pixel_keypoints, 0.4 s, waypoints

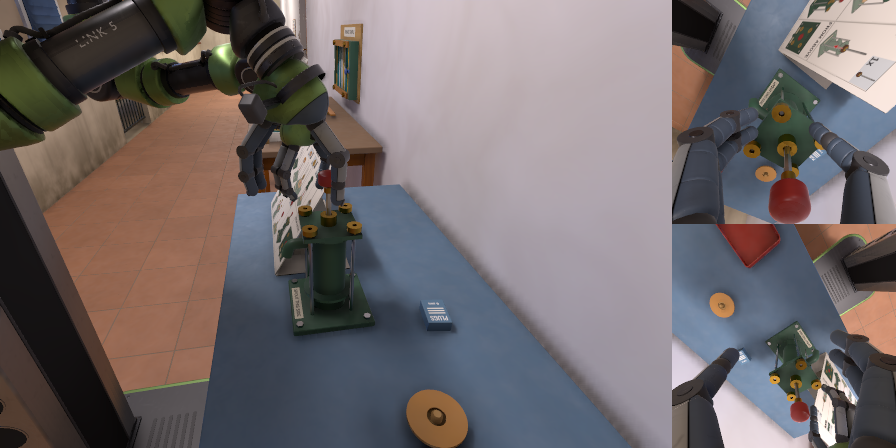R -54 -48 457, -1 87 49, -95 -17 28, 100, tips 0 -59 146, 12 58 146, -12 58 146. L -61 -74 682, -2 87 50, 75 -32 58, 56, tips 0 37 146, 12 -36 147, -12 -36 147. Base. Camera 1259, 1 -87 -49

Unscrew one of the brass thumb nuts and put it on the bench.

R452301502499453502420436500t500501500i500499500m500499500 L468386528483471496457473554t500486498i500512498m500512498 B500499500
